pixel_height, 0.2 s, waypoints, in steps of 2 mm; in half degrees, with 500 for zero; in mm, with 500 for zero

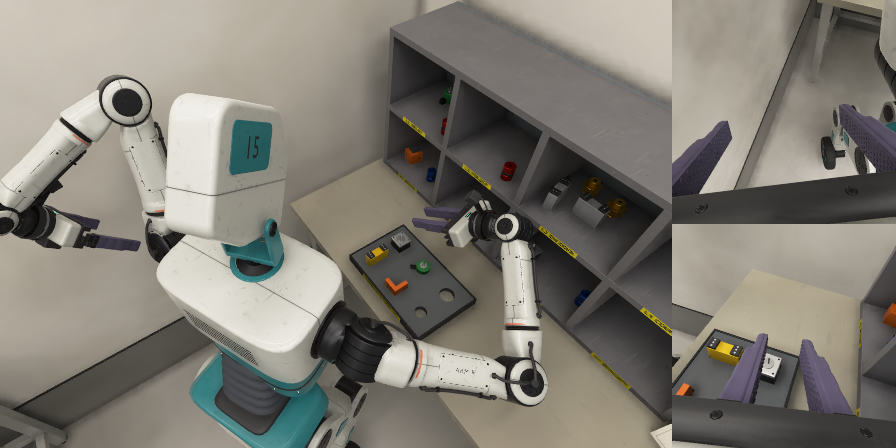R 185 850 690, -59 55 59, 71 0 71, 39. L -560 746 584, 26 85 46, 87 0 -49, 128. Camera 1847, -4 78 62, 100 5 0

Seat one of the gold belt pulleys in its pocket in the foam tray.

R424203512502515502500 L112233551
